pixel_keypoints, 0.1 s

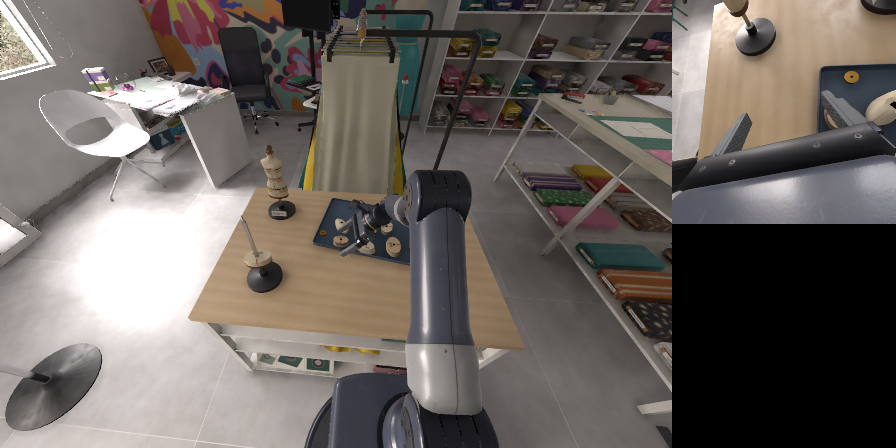R 24 62 861, -70 53 48, -5 -71 71, 103. Base. Head 6 45. Camera 1534, 0 -70 -71

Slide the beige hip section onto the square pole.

R545497520521542520517505519
